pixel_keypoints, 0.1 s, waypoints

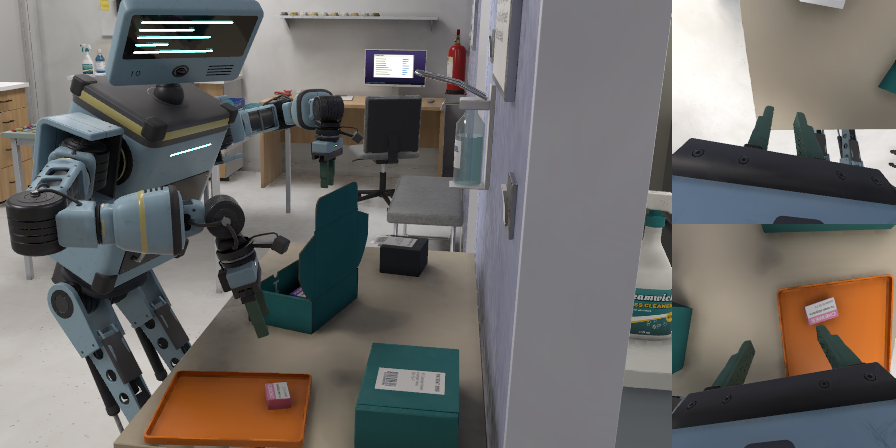R -136 176 1345, 30 91 28, 7 28 -96, 84. L -25 -117 2059, -2 96 28, -39 25 -88, 28. Base. Camera 672, 1 -96 -28

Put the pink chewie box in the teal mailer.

R415577442434649448440686445 L491374500487439500494434500 B501500500
